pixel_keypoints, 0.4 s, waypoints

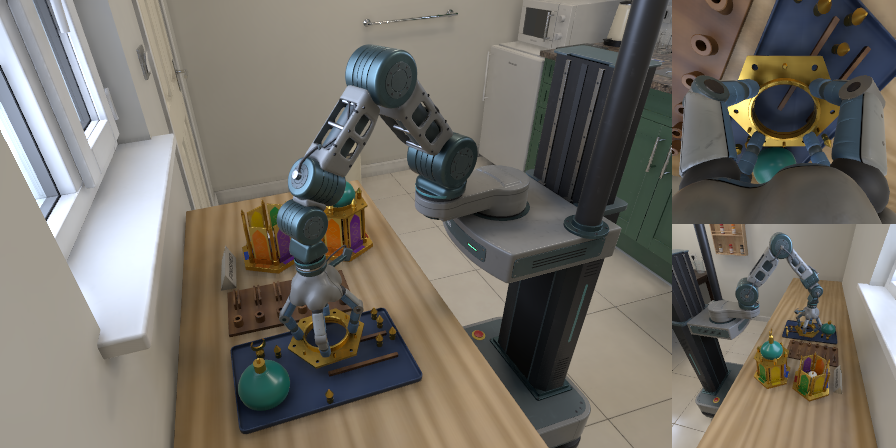R -23 219 906, 14 86 50, 3 50 -87, 91, tips 0 -55 157, 56 0 157, 0 55 157, -54 0 157. Base. Camera 730, -7 -84 -54

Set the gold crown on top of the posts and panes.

R455494569468545554458583576t500521496i468500492m500467492r532500492 B500500500
